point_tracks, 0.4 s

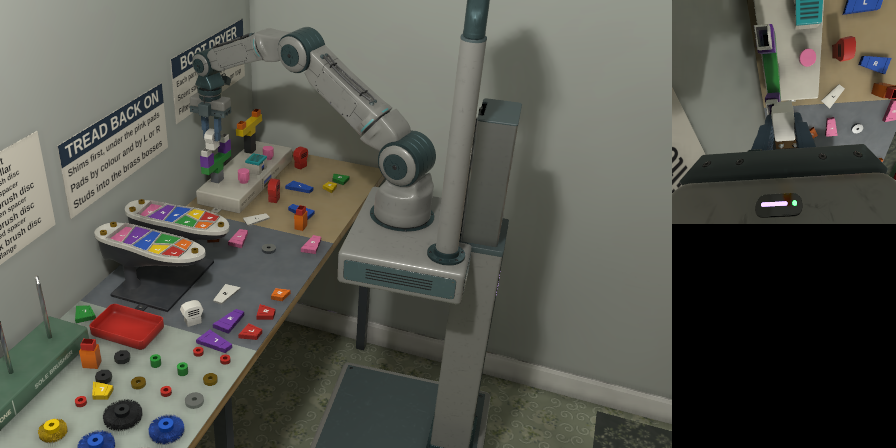R -367 -262 2214, -4 86 51, 94 20 -27, 26. Base. Camera 1174, 3 -85 -52
0: (209.0, 96.3, 2.152)
1: (204.1, 133.2, 2.220)
2: (218.0, 135.9, 2.208)
base: (0.000, 0.000, 0.000)

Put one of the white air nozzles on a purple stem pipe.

0: (203.6, 97.3, 2.160)
1: (202.8, 134.7, 2.225)
2: (208.8, 135.9, 2.219)
